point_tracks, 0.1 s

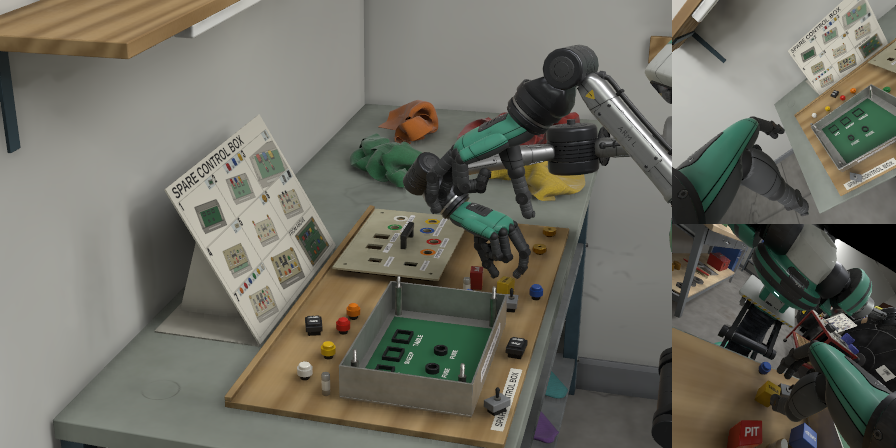R 297 80 1956, 27 93 23, 81 -9 -58, 31, tips 15 24 124, 24 70 125, 6 70 126, -10 40 66, -21 39 60. L 190 -24 1457, 2 92 38, 95 10 -29, 96, tips 15 12 123, 23 -106 124, 6 -106 125, -10 -40 66, -21 -39 60. Base. Camera 898, -2 -92 -38
0: (488.5, 204.1, 1.929)
1: (491.9, 269.6, 1.971)
2: (518.2, 267.6, 1.941)
3: (0.015, 0.024, 0.124)
4: (0.024, 0.070, 0.125)
5: (0.006, 0.070, 0.126)
6: (-0.010, 0.040, 0.066)
7: (-0.021, 0.039, 0.060)
10: (484.1, 116.0, 1.411)
11: (525.9, 208.8, 1.440)
12: (437.7, 200.4, 1.474)
13: (0.015, 0.012, 0.123)
14: (0.023, -0.106, 0.124)
15: (0.006, -0.106, 0.125)
16: (-0.010, -0.040, 0.066)
17: (-0.021, -0.039, 0.060)
base: (0.000, 0.000, 0.000)

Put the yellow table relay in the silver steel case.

0: (488.1, 210.9, 1.935)
1: (491.5, 275.9, 1.978)
2: (517.7, 274.1, 1.948)
4: (0.024, 0.071, 0.125)
5: (0.006, 0.070, 0.125)
10: (483.8, 116.1, 1.411)
11: (525.7, 208.9, 1.441)
12: (437.5, 200.5, 1.474)
15: (0.005, -0.106, 0.125)
